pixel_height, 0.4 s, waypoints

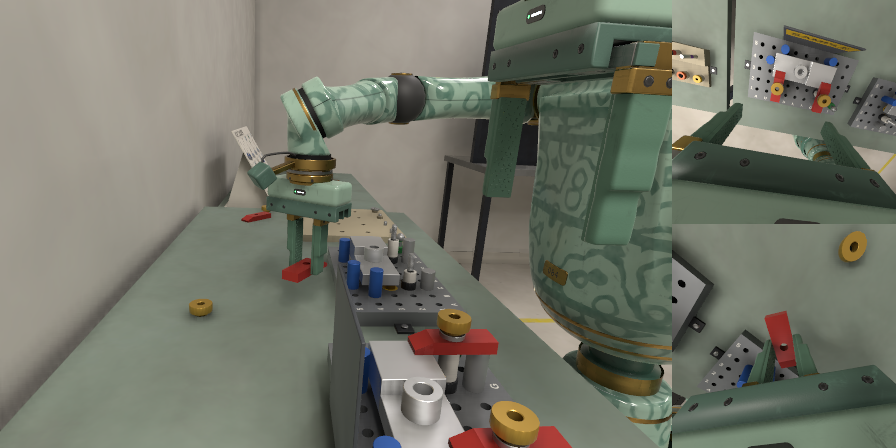R -31 210 571, 0 100 0, -88 0 47, 25. L 136 45 268, 0 100 1, -10 -1 100, 110. Base. Camera 269, 1 25 97, 100 -6 0

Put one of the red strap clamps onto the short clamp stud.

R354241087500396499475 L541196224 B500500500
